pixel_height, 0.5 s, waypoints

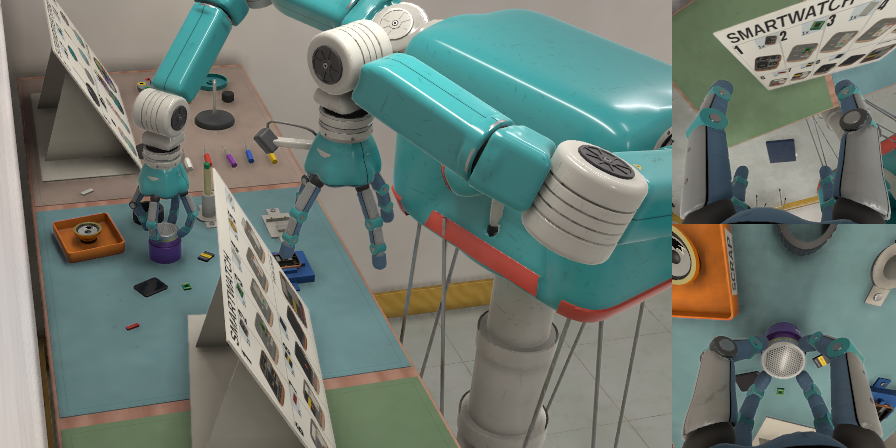R -240 934 1552, 0 100 0, 97 0 -26, 46, tips 0 -31 123, 30 0 122, 0 29 122, -30 0 123. L 37 626 1052, 0 100 0, -61 0 79, 126, tips 0 73 123, 73 0 123, 0 -73 123, -73 0 123. Base. Camera 991, 3 51 86, 100 -5 0

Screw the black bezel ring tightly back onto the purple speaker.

R161206088500490500524t500489500i512500500m500513500r488500500 L338230364 B500500500
